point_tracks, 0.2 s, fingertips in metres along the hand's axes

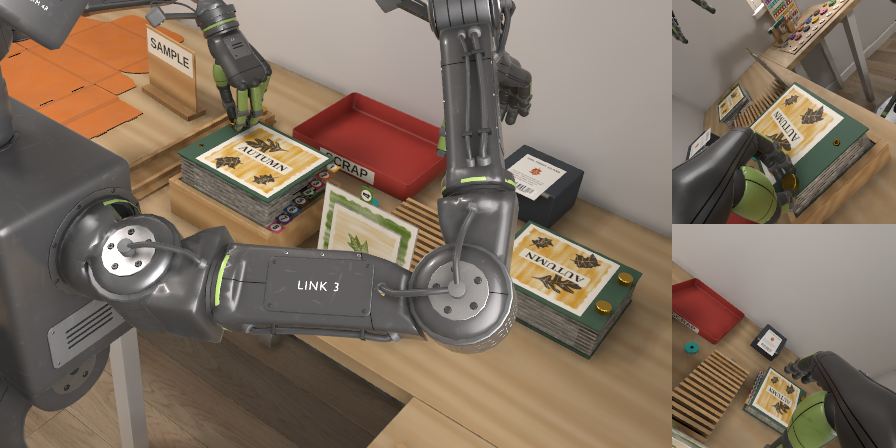R 163 -118 1027, -8 78 62, 60 -46 65, 96, tips 15 -12 123, 21 106 124, 4 106 125, -13 107 122, -28 104 102. L -163 -173 1368, -6 79 61, -68 -48 55, 11, tips 12 -33 124, 24 -60 125, 6 -59 124, -10 -43 56, -22 -42 51. Base. Camera 1632, 7 -78 -62
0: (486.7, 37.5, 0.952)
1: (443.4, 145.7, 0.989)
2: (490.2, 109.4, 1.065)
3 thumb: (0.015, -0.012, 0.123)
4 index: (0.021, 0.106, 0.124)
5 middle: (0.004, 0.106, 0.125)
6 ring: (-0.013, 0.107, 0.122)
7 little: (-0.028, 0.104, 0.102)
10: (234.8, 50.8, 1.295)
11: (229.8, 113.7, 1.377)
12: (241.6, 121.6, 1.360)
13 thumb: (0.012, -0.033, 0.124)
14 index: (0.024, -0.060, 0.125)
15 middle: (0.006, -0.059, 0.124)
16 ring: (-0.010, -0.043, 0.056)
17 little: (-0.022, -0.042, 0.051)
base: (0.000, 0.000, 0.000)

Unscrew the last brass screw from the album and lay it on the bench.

0: (486.6, 37.4, 0.952)
1: (443.4, 145.6, 0.989)
2: (490.2, 109.4, 1.065)
10: (234.8, 52.0, 1.296)
11: (231.8, 116.2, 1.375)
12: (239.4, 121.2, 1.364)
13 thumb: (0.025, -0.072, 0.103)
14 index: (0.020, -0.037, 0.115)
15 middle: (0.005, -0.042, 0.115)
16 ring: (-0.011, -0.043, 0.056)
17 little: (-0.022, -0.041, 0.051)
